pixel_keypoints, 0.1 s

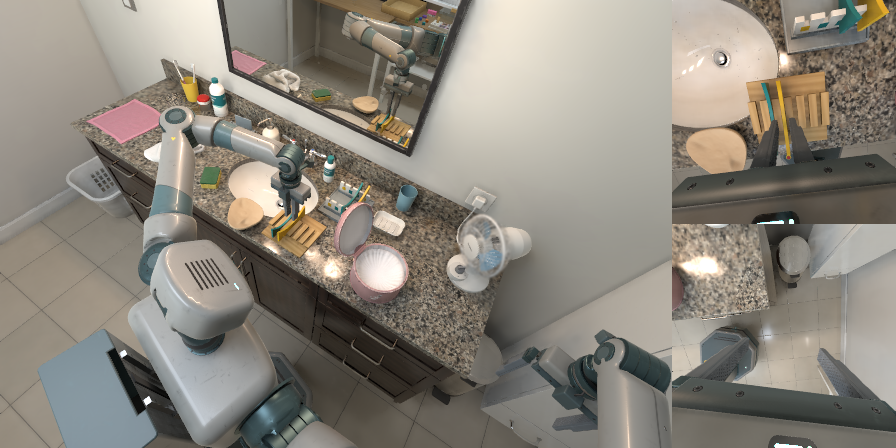R 424 377 691, -11 60 79, 67 63 -39, 128. L -160 -34 1127, -10 60 80, 84 48 -26, 20. Base. Camera 984, 10 -60 -80

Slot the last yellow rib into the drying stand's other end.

R729739499662714499723799500 L454451502 B500500500
